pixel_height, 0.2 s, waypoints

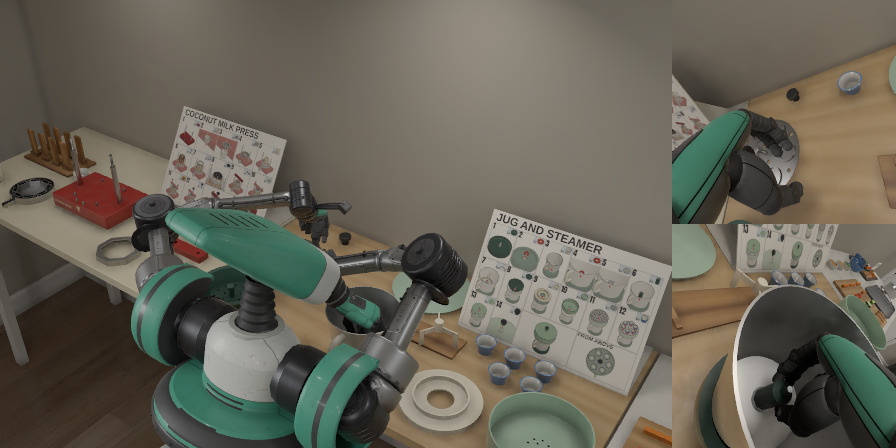R 45 1152 1315, 0 100 0, 99 0 -11, 17, tips 6 28 123, 22 60 126, 7 60 125, -10 41 57, -22 41 52. L -62 1089 1611, 0 100 -1, -20 -1 -98, 38, tips 15 -20 124, 24 -73 125, 6 -74 125, -10 -40 66, -21 -39 60. Base. Camera 1234, -1 54 84, 100 2 0

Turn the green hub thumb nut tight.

R363339081500509500483t523536484i497479491m499483492r499501499l500500500 L318243145500500500501t500500500i500500500m500500500r500500500l500500500 B500500500
